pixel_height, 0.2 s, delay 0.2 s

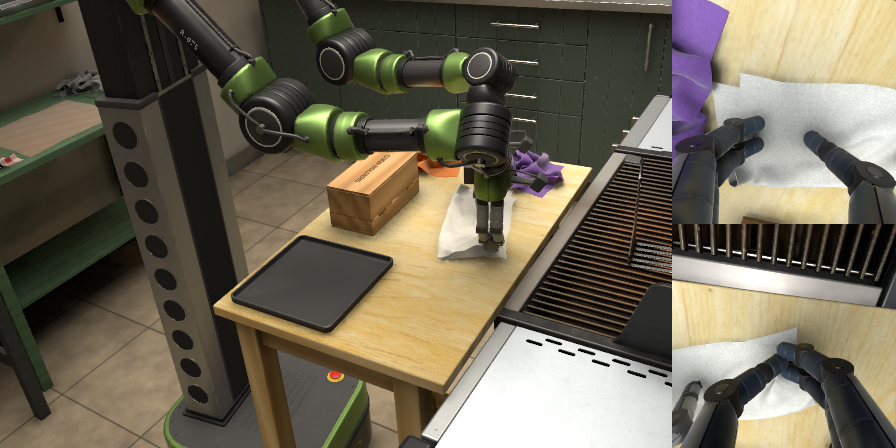R 194 650 1015, 1 100 4, -35 4 -94, 0, tips 0 -5 145, 12 2 147, -12 3 145. L 206 669 1173, 0 100 -1, -32 -1 -95, 38, tips 0 28 145, 12 -27 146, -12 -27 146. Base. Camera 687, -6 51 86, 99 11 0

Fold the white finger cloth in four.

R495238027500491500500t500531478i500473483m500477487 L483199017500500500500t500501500i500499500m500499500 B500500500
